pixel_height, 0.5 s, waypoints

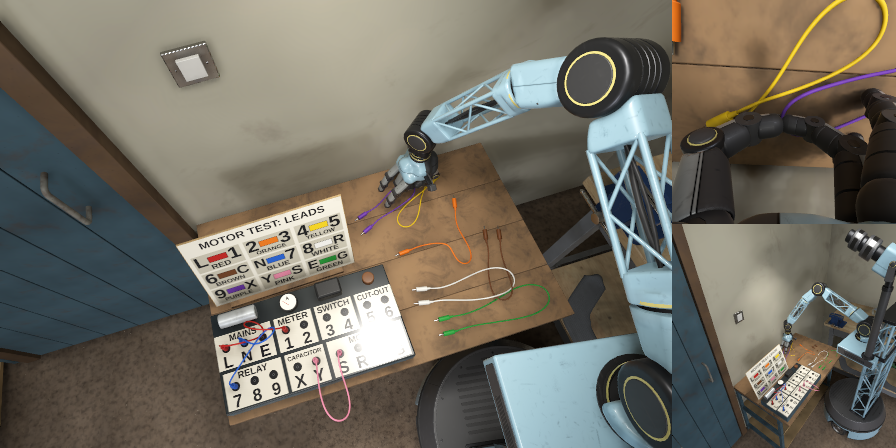R 170 1154 657, 0 100 -1, -96 0 -29, 0, tips 0 -12 159, 30 95 176, 0 6 162, -30 95 177. Camera 1172, -6 91 42, 100 6 0

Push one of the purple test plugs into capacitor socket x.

R412186014501499501532t500484500i500531479m500522497r500527483
